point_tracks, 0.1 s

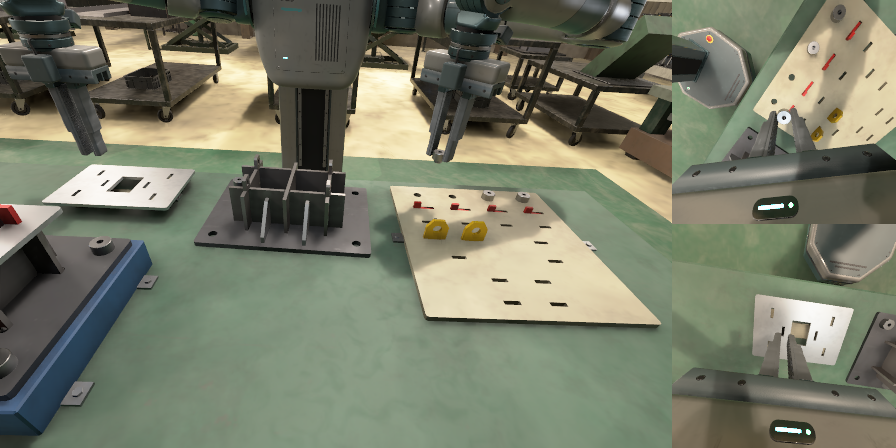R -449 -142 594, -6 80 60, 100 5 3, 13. L 202 -140 621, -7 79 60, 70 47 -54, 24. Camera 358, 6 -80 -60
0: (62.4, 76.5, 0.522)
1: (82.5, 145.8, 0.593)
2: (100.5, 146.7, 0.594)
10: (458.0, 85.0, 0.548)
11: (449.9, 154.5, 0.609)
12: (429.6, 146.6, 0.633)

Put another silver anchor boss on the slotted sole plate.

10: (425.8, 72.1, 0.514)
11: (413.9, 144.8, 0.581)
12: (404.9, 141.0, 0.592)
